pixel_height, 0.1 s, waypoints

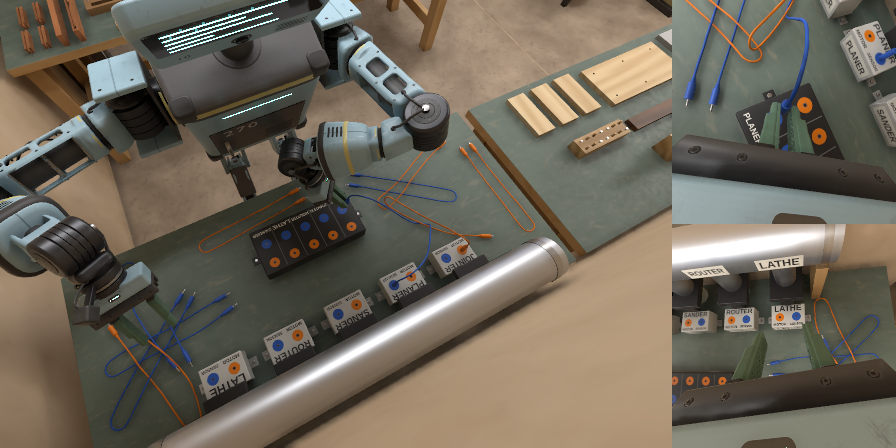R -322 646 58, 37 78 -50, -81 0 -59, 46. L 34 828 415, 59 79 -15, -15 -8 -99, 11. Base. Camera 935, 2 92 39, 100 -2 0

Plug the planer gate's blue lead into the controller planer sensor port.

R155327290500500500500 L339201103504502492489 B500500500
